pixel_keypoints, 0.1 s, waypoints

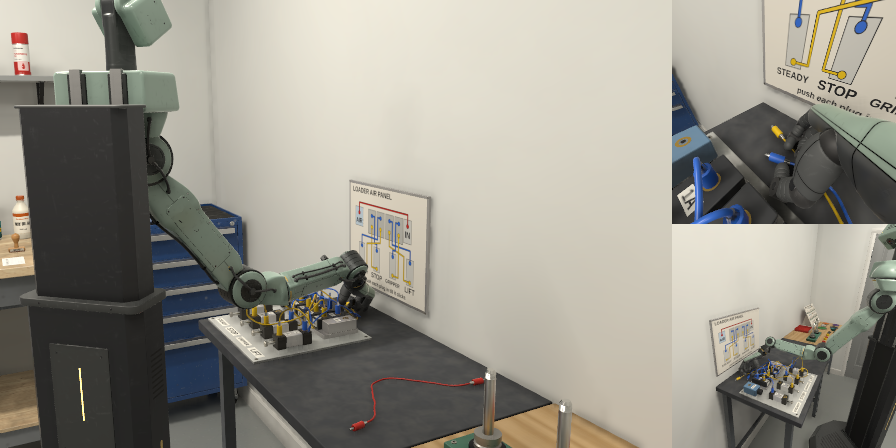R 28 270 2016, -37 80 48, 65 -15 75, 13, tips 22 34 129, 23 79 131, 8 52 89, -13 48 80. Base. Camera 651, 0 -98 -19

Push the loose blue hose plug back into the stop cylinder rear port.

R522587502505631504509628500t500502500i500498500m500500499r500500500 B500500500
